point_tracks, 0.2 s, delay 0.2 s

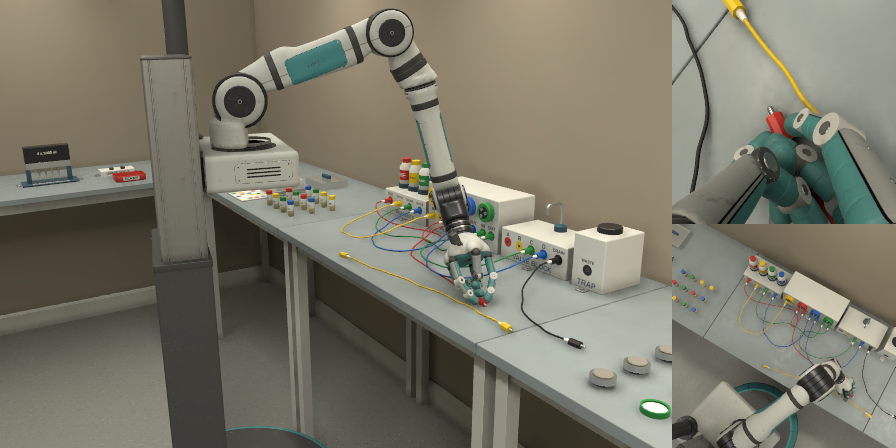R 319 164 1467, 20 90 -38, -19 42 89, 18, tips 0 30 94, 13 -4 148, -3 -8 132, 7 -11 113, -13 -4 149. Base. Camera 578, -3 -96 -27
0: (463.4, 247.2, 1.513)
1: (481.5, 293.7, 1.450)
2: (474.9, 299.2, 1.484)
3: (0.000, 0.030, 0.094)
4: (0.013, -0.004, 0.148)
5: (-0.003, -0.008, 0.132)
6: (0.007, -0.011, 0.113)
7: (-0.013, -0.004, 0.149)
base: (0.000, 0.000, 0.000)

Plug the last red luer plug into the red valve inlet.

0: (463.4, 246.3, 1.511)
1: (481.7, 292.7, 1.448)
2: (474.7, 298.5, 1.483)
3: (0.000, 0.027, 0.098)
4: (0.010, -0.004, 0.147)
5: (-0.004, -0.010, 0.131)
6: (0.010, -0.014, 0.106)
7: (-0.009, -0.003, 0.147)
